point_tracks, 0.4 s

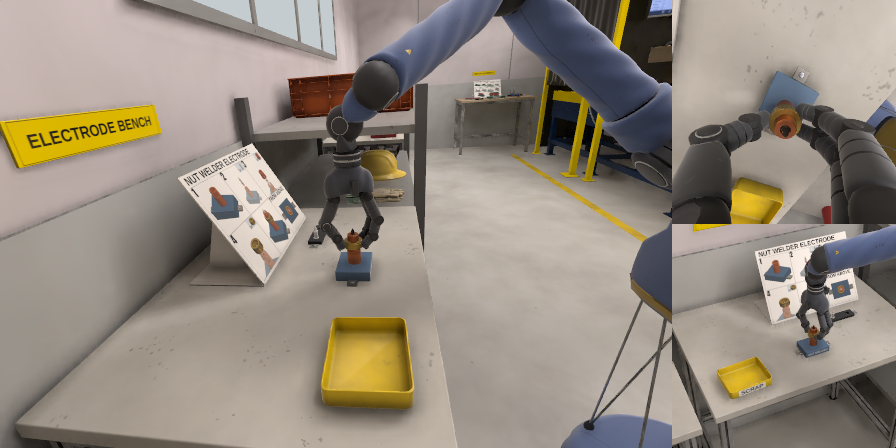R 38 37 803, 8 92 38, 96 -17 21, 31, tips 0 -28 176, 15 24 177, -15 27 178. Base. Camera 425, -8 -92 -38
0: (348.1, 189.6, 0.757)
1: (340.9, 240.6, 0.798)
2: (361.6, 236.8, 0.808)
3: (0.000, -0.028, 0.176)
4: (0.015, 0.024, 0.177)
5: (-0.015, 0.027, 0.178)
base: (0.000, 0.000, 0.000)

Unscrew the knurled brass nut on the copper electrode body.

0: (348.9, 190.8, 0.754)
1: (348.3, 243.3, 0.785)
2: (355.7, 237.1, 0.813)
3: (0.000, -0.005, 0.168)
4: (0.015, 0.009, 0.172)
5: (-0.015, 0.009, 0.172)
